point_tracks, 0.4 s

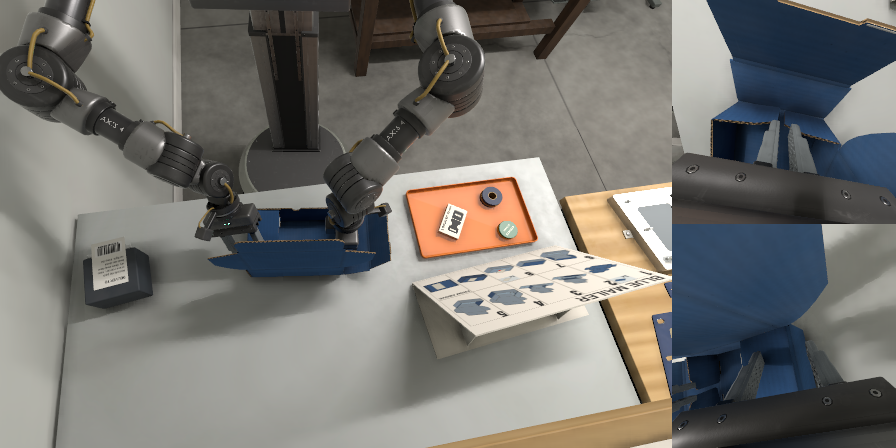R -205 65 841, 24 75 61, -97 13 22, 56. L 17 36 879, -5 36 93, 3 93 -36, 13. Base. Camera 910, 4 -35 -94
0: (227.0, 211.0, 0.768)
1: (263.1, 248.5, 0.833)
2: (234.1, 252.0, 0.850)
10: (345.6, 219.4, 0.767)
11: (342.2, 243.8, 0.873)
12: (341.7, 231.0, 0.885)
base: (0.000, 0.000, 0.000)

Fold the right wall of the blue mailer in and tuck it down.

0: (237.2, 215.4, 0.790)
1: (266.4, 252.4, 0.862)
2: (239.3, 254.6, 0.869)
10: (345.8, 220.7, 0.775)
11: (342.5, 244.3, 0.882)
12: (341.9, 231.4, 0.893)
